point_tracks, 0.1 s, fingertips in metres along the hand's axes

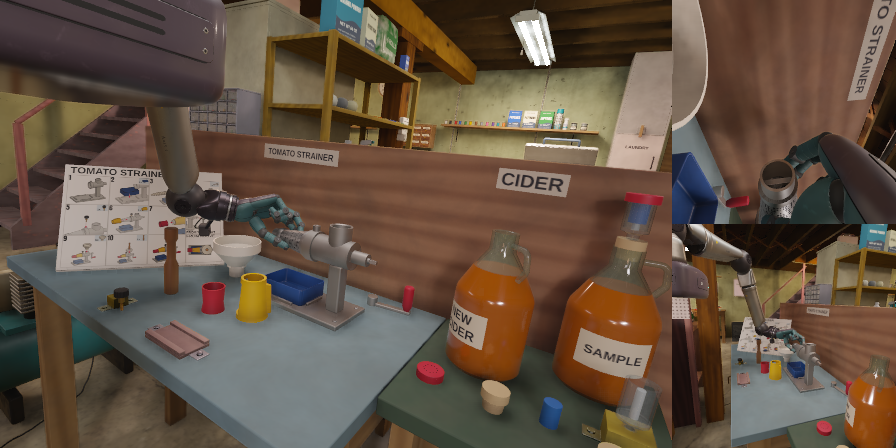R -99 30 811, 76 65 -10, 54 -53 66, 32, tips 16 19 124, 24 65 125, 7 68 125, -10 43 56, -22 42 51. Camera 1110, 9 -97 -21
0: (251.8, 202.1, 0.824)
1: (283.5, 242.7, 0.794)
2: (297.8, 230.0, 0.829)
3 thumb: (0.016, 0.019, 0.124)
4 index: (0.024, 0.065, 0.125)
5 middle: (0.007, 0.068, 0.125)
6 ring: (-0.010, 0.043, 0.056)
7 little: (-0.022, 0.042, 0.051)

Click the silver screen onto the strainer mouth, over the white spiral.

0: (253.1, 202.4, 0.822)
1: (287.1, 241.0, 0.797)
2: (297.3, 232.0, 0.821)
3 thumb: (0.019, 0.062, 0.107)
4 index: (0.021, 0.044, 0.117)
5 middle: (0.005, 0.047, 0.116)
6 ring: (-0.010, 0.044, 0.056)
7 little: (-0.021, 0.042, 0.051)
